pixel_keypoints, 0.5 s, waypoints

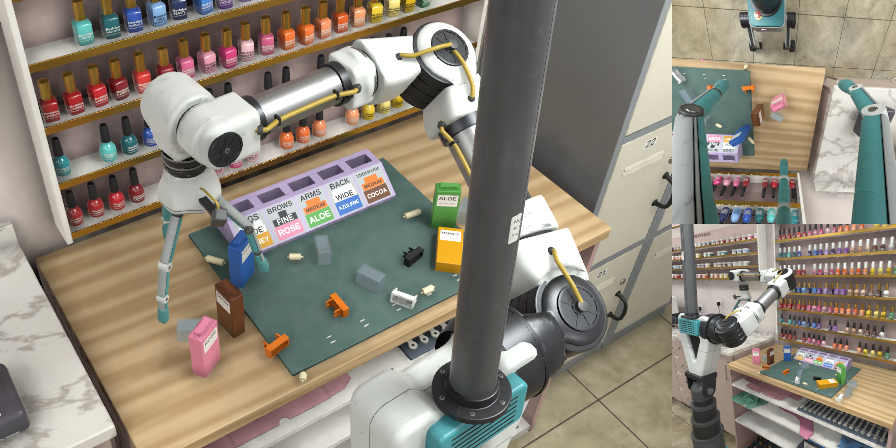R -204 69 1216, -4 73 69, -99 5 -11, 175, tips 0 -96 200, 83 48 200, -83 48 200. Base. Camera 1192, 4 -73 -68

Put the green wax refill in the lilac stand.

R355479501427562501295574501t500500500i500500500m500500500 B497496500
